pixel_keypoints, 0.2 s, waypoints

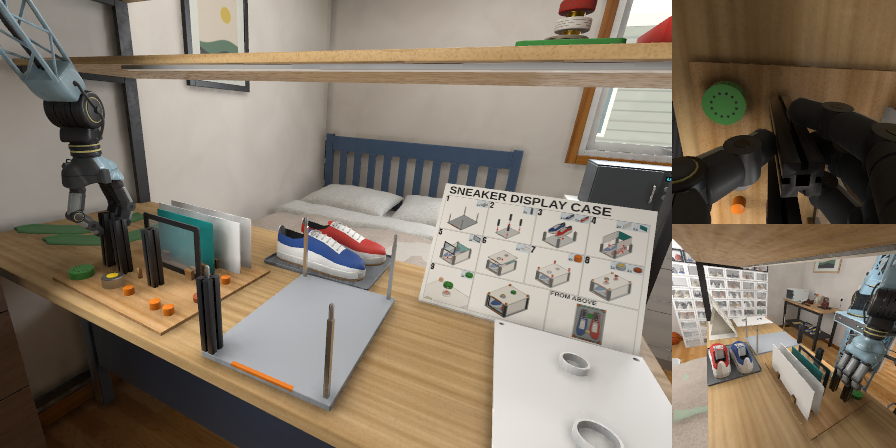R -579 5 850, -2 93 37, 47 -32 82, 20, tips 0 -17 174, 30 12 174, 0 26 179, -30 12 175. Base. Camera 421, 6 -95 -31

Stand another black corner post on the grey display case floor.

R254414484260488491270483477t500508497i500500501m500485496r500500500
